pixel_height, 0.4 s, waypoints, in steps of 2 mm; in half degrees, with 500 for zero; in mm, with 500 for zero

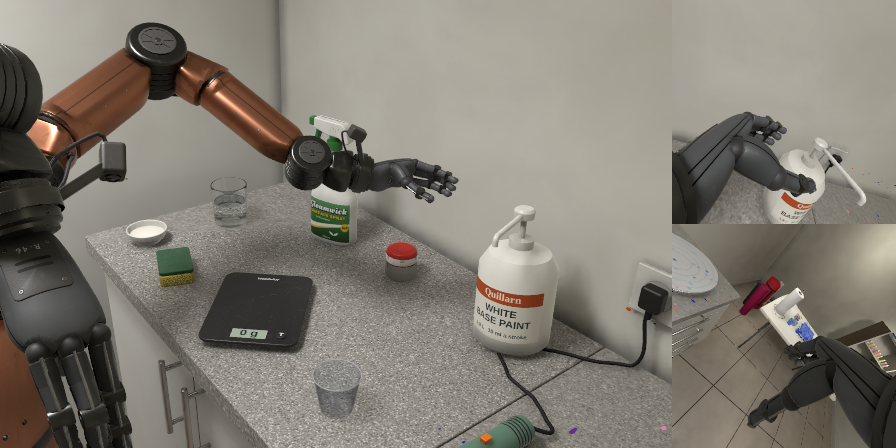R -160 310 350, 0 100 0, 60 0 -80, 81, tips 13 -10 103, 18 89 104, 3 90 105, -11 90 102. L 172 448 1014, 80 24 -55, -56 -3 -83, 70, tips 13 2 104, 18 -80 105, 3 -80 105, -10 -81 102. Camera 1575, 1 45 89, 100 -1 0

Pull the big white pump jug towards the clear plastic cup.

R085402632 L475200550490518483501t500500500i500499500m500500500r500500500
